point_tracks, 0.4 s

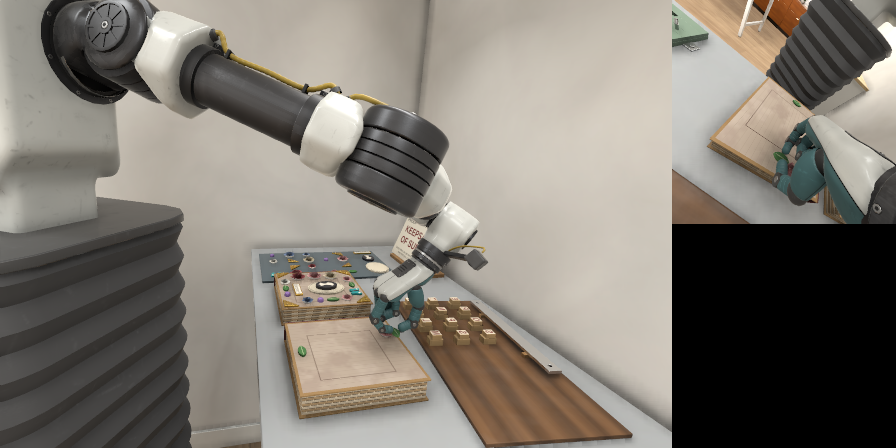R 106 200 648, -6 97 23, -97 0 -25, 3, tips 18 33 107, 19 58 108, 7 45 63, -11 43 56, -22 42 51. Base. Camera 398, 5 -97 -23
0: (399.1, 270.4, 0.621)
1: (398.4, 331.4, 0.651)
2: (386.7, 332.4, 0.645)
3: (0.018, 0.033, 0.107)
4: (0.019, 0.058, 0.108)
5: (0.007, 0.045, 0.063)
6: (-0.011, 0.043, 0.056)
7: (-0.022, 0.042, 0.051)
base: (0.000, 0.000, 0.000)

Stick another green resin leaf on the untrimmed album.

0: (398.3, 275.1, 0.622)
1: (397.2, 335.7, 0.652)
2: (387.3, 336.9, 0.647)
3: (0.019, 0.038, 0.104)
4: (0.020, 0.052, 0.105)
5: (0.007, 0.045, 0.064)
6: (-0.011, 0.044, 0.056)
7: (-0.022, 0.041, 0.051)
